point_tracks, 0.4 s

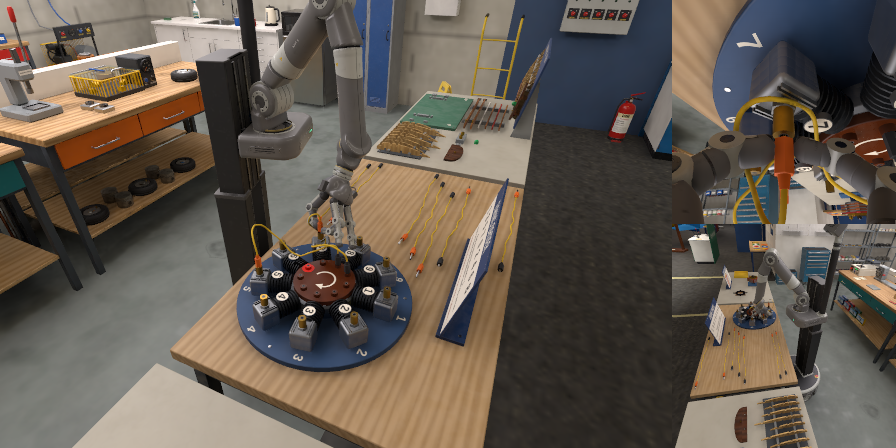R -50 21 1218, -38 92 14, 67 37 -64, 13, tips 0 -19 156, 30 116 164, 0 18 159, -30 115 164. Base. Camera 1644, 0 -83 -56
0: (333.2, 193.5, 1.202)
1: (315.1, 227.7, 1.229)
2: (322.1, 231.9, 1.207)
3: (0.000, -0.019, 0.156)
4: (0.030, 0.116, 0.164)
5: (0.000, 0.018, 0.159)
6: (-0.030, 0.115, 0.164)
base: (0.000, 0.000, 0.000)

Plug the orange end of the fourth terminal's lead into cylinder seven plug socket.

0: (333.1, 193.9, 1.202)
1: (313.8, 227.4, 1.232)
2: (323.0, 232.9, 1.204)
3: (0.000, -0.026, 0.159)
4: (0.030, 0.125, 0.157)
5: (0.000, 0.022, 0.160)
6: (-0.030, 0.124, 0.156)
